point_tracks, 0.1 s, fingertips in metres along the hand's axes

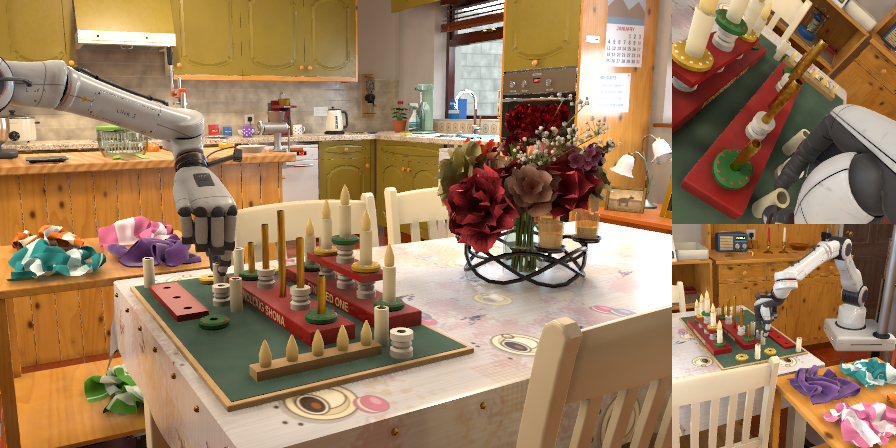R -230 78 1241, 1 98 17, 48 15 -86, 6, tips 22 46 176, 23 84 178, 9 62 104, -14 57 92, -30 56 83. Camera 1136, -1 -98 -18
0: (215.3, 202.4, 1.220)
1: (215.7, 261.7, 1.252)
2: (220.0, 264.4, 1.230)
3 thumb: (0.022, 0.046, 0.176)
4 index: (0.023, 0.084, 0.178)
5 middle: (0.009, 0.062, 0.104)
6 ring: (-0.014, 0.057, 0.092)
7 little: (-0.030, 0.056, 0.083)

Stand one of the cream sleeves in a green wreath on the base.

0: (215.4, 199.4, 1.218)
1: (216.4, 259.2, 1.248)
2: (219.7, 261.2, 1.231)
3 thumb: (0.023, 0.061, 0.172)
4 index: (0.024, 0.071, 0.174)
5 middle: (0.009, 0.062, 0.099)
6 ring: (-0.014, 0.057, 0.088)
7 little: (-0.029, 0.057, 0.079)
